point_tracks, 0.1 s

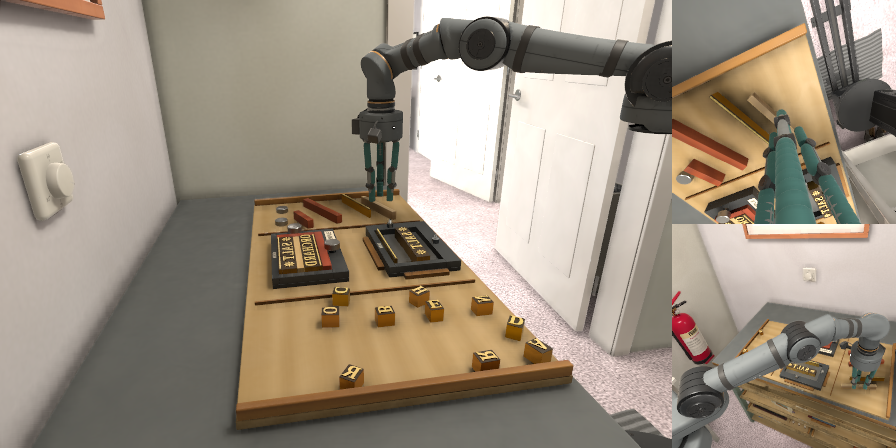R 110 -74 1057, 3 93 37, 88 -20 42, 33. Base. Camera 1182, -3 -93 -37
0: (379.9, 144.6, 1.012)
1: (370.5, 194.9, 1.046)
2: (388.7, 191.2, 1.068)
base: (0.000, 0.000, 0.000)

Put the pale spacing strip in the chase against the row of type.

0: (379.2, 145.5, 1.016)
1: (369.7, 195.6, 1.049)
2: (387.9, 192.0, 1.072)
